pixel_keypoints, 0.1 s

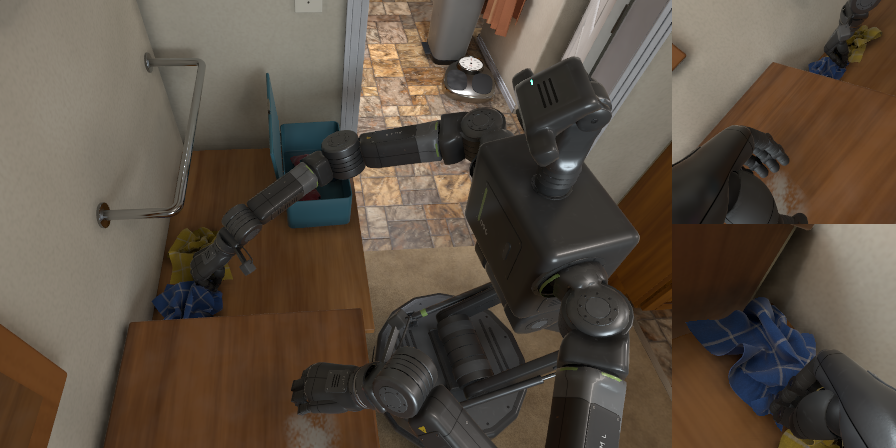R -310 158 1126, -3 60 80, -92 29 -25, 0, tips 13 45 124, 21 49 125, 5 50 125, -13 47 122, -28 49 110. L -12 297 775, -4 60 80, 97 20 -11, 55, tips 15 -12 124, 21 -82 125, 4 -82 125, -12 -82 121, -27 -84 109. Base. Camera 1021, 3 -60 -80

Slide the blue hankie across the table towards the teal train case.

R368552494382587494375591494t505526487i498484493m500493496r500500500l500501500 L494717500511758500473743500t500500500i500499500r500500500l500500500 B500500500
